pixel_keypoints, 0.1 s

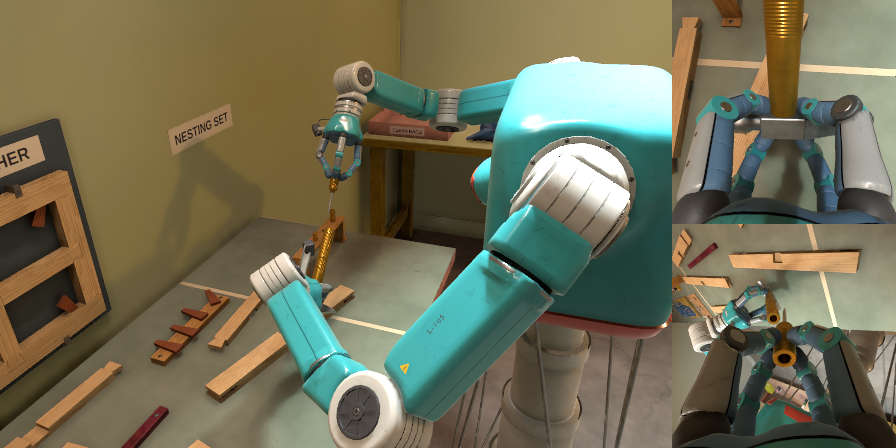R -1 -104 1116, -19 97 -13, 98 19 1, 12, tips 0 -12 122, 13 0 122, 0 13 122, -12 0 122. L -49 158 1020, 18 32 93, 84 -54 2, 28, tips 0 21 122, 22 0 121, 0 -21 121, -21 0 121. Base. Camera 1482, -4 -89 -45

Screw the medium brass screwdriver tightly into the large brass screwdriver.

R517342495500417481509421484t500520487i472500480m500472480r528500481 L458602499481613499466626499t502473483i460507465m511530479r531510478 B500500500
